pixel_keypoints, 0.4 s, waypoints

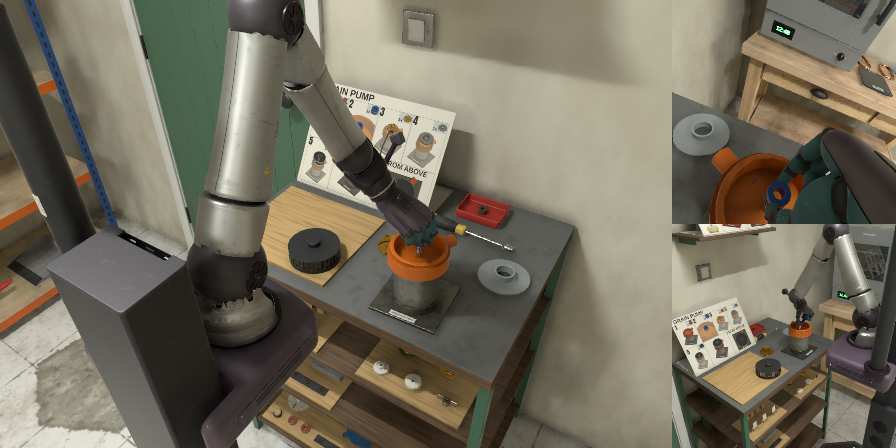R 170 28 1105, 21 62 75, 76 38 -52, 10, tips 15 30 124, 15 65 125, 7 45 63, -10 43 56, -22 42 51. Base. Camera 896, -4 -78 -62

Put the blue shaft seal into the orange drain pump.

R574475514576527510584533515t501512497i502488496m500500500r500499501l500500500 B500500500
